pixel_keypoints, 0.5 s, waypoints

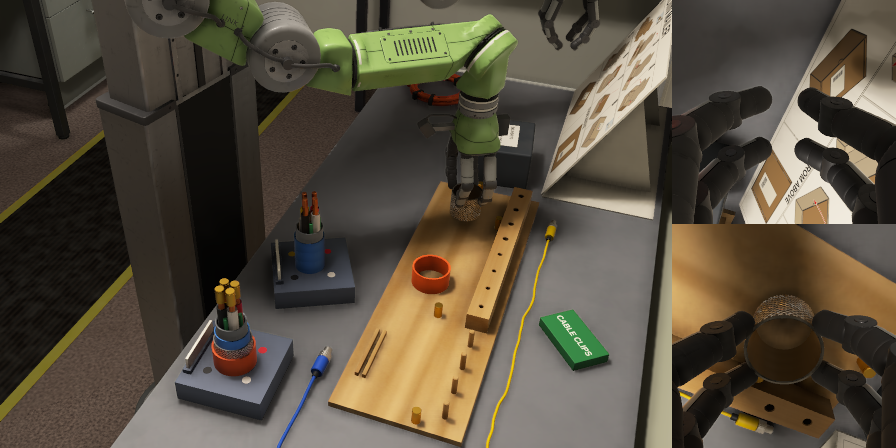R 217 -57 1309, 0 80 61, -13 -60 79, 34, tips 19 -25 147, 18 25 147, -18 25 147, -18 -26 147. L 444 -360 1536, 0 79 61, 100 -1 2, 15, tips 18 16 147, 18 -15 147, -18 -15 147, -18 15 147. Base. Camera 1626, 0 -79 -61

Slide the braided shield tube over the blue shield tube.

R597317440594429447588409440t500506498i500492498m500493498r500507498 L737137500736221499715221499t500501499i500500500m500500500r500500500 B500500500
